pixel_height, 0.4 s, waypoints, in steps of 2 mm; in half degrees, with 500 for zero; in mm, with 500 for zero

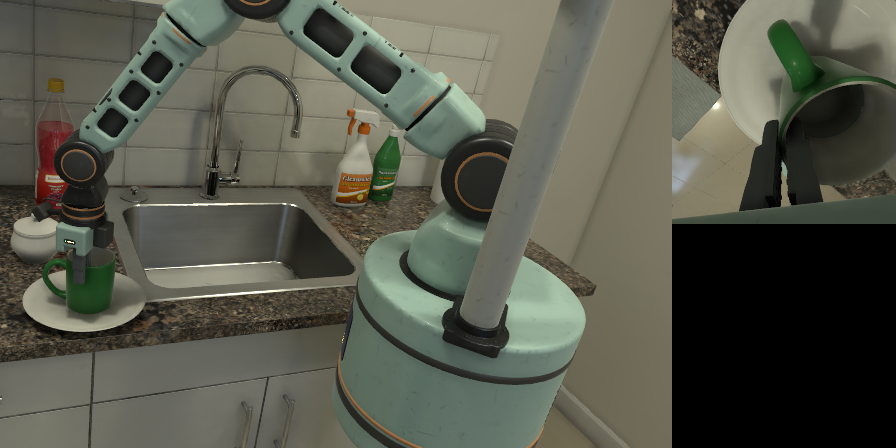R -313 612 927, 0 100 0, 10 0 100, 5. Camera 1585, 8 41 91, 98 -19 0

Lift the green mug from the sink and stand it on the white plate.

R080286486500500500522
